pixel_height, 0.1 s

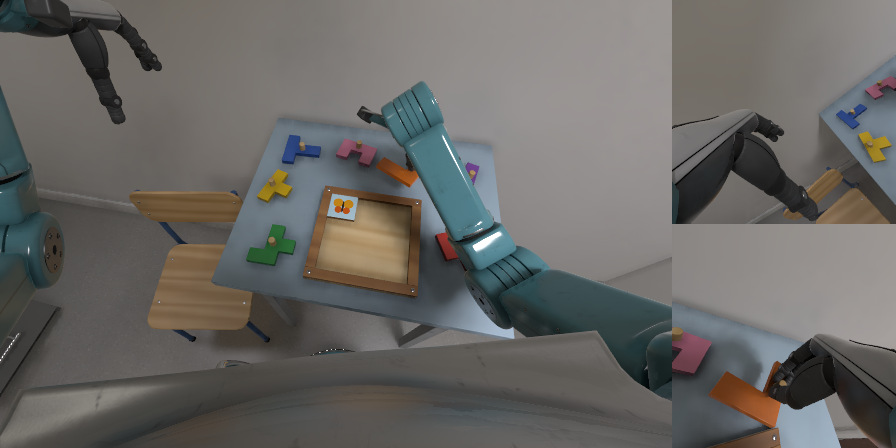R 174 464 409, 0 100 1, 74 -1 67, 6, tips 16 35 124, 21 55 125, 4 57 125. L -290 256 369, 0 100 0, -8 0 -100, 96, tips 15 12 123, 21 -106 124, 4 -106 125. Camera 539, 0 87 49, 100 0 0

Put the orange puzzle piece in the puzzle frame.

R413164086499461500494t500504499i500497499m500497499 L134085283
